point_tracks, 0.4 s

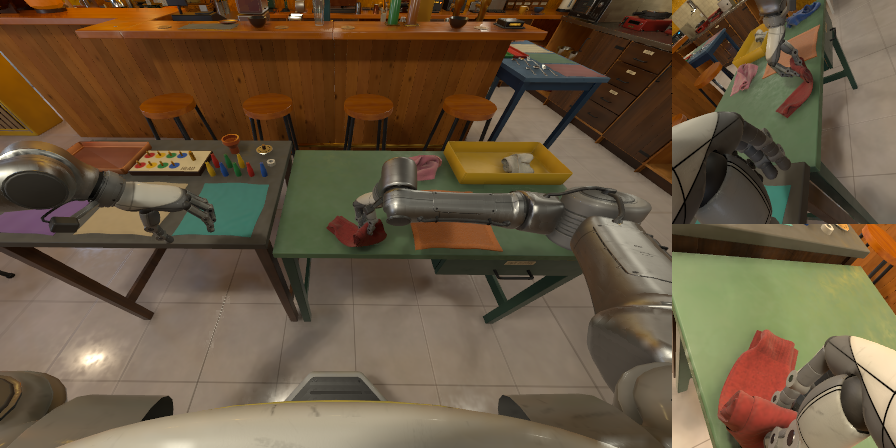R 96 14 693, 15 77 62, -55 -46 70, 6, tips 16 37 135, 27 59 137, 6 60 136, -12 53 131. L -341 19 520, -1 64 77, -86 38 -33, 71, tips 12 -8 134, 25 -94 136, 6 -95 135, -12 -95 131. Base. Head 0 50. Camera 1414, 0 -64 -77
0: (363.5, 194.7, 0.619)
1: (368.9, 229.6, 0.684)
2: (363.5, 225.6, 0.702)
3: (0.016, 0.037, 0.135)
4: (0.027, 0.059, 0.137)
5: (0.006, 0.060, 0.136)
6: (-0.012, 0.053, 0.131)
10: (156.8, 192.8, 0.428)
11: (166.3, 239.1, 0.505)
12: (208.5, 223.7, 0.535)
13: (0.012, -0.008, 0.134)
14: (0.025, -0.094, 0.136)
15: (0.006, -0.095, 0.135)
16: (-0.012, -0.095, 0.131)
base: (0.000, 0.000, 0.000)
head: (-0.002, 0.871)

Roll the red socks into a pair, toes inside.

0: (350.8, 189.0, 0.659)
1: (363.6, 224.5, 0.700)
2: (359.6, 223.2, 0.717)
3: (0.018, 0.059, 0.128)
4: (0.023, 0.045, 0.131)
5: (0.006, 0.054, 0.133)
6: (-0.011, 0.051, 0.130)
10: (156.7, 192.9, 0.428)
11: (166.3, 239.2, 0.505)
12: (208.5, 223.8, 0.535)
13: (0.011, -0.008, 0.134)
14: (0.025, -0.095, 0.135)
15: (0.006, -0.094, 0.135)
